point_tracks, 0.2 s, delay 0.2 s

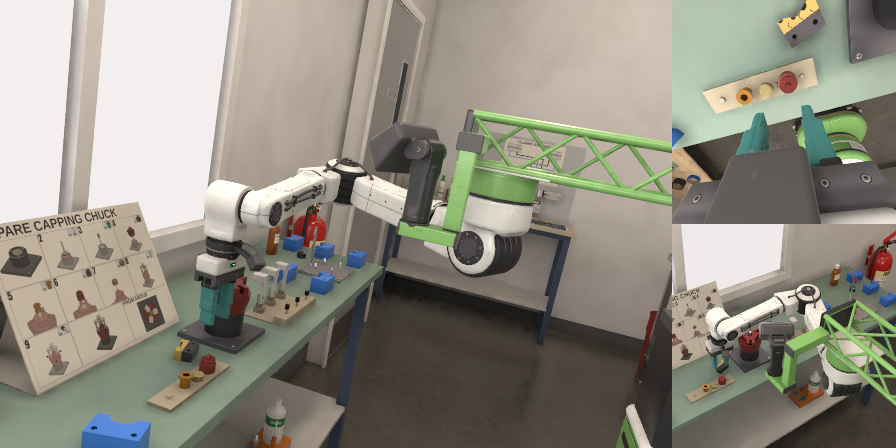R -235 175 1105, -16 97 20, 42 -12 90, 39. Base. Camera 564, 17 -96 -20
0: (221.5, 254.3, 1.080)
1: (204.5, 317.3, 1.078)
2: (223.1, 309.3, 1.131)
base: (0.000, 0.000, 0.000)

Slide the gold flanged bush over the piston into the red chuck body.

0: (197.2, 290.3, 1.032)
1: (180.2, 356.8, 1.028)
2: (198.3, 345.7, 1.084)
